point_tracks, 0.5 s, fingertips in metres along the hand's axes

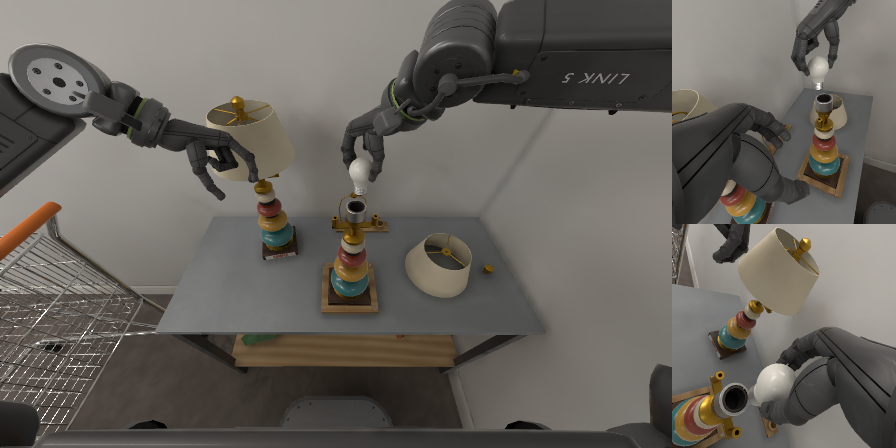R 45 -98 396, 0 67 75, -62 -58 52, 37, tips 13 13 104, 20 62 105, 5 62 105, -8 36 47, -18 35 43. L -165 -66 371, 36 82 44, -67 56 -49, 47, tips 12 -9 105, 20 -69 105, 5 -69 105, -8 -34 55, -18 -32 50. Base. Head 0 48. Camera 657, 0 -67 -74
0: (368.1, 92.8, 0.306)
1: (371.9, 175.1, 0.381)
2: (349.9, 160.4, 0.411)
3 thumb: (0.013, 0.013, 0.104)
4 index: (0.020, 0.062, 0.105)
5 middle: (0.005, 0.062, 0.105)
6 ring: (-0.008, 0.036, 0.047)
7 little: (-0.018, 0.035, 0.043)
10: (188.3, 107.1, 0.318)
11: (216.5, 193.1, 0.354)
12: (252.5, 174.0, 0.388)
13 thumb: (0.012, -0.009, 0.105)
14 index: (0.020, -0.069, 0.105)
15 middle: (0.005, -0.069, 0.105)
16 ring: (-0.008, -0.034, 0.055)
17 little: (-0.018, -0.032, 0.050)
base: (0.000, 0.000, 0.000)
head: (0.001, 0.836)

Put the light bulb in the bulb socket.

0: (363.5, 102.8, 0.300)
1: (366.1, 182.2, 0.378)
2: (348.6, 171.2, 0.400)
3 thumb: (0.014, 0.024, 0.103)
4 index: (0.019, 0.056, 0.104)
5 middle: (0.005, 0.055, 0.103)
6 ring: (-0.009, 0.035, 0.047)
7 little: (-0.018, 0.034, 0.043)
10: (188.3, 107.0, 0.318)
11: (216.4, 193.0, 0.355)
12: (252.5, 173.9, 0.388)
14 index: (0.020, -0.068, 0.105)
15 middle: (0.005, -0.068, 0.105)
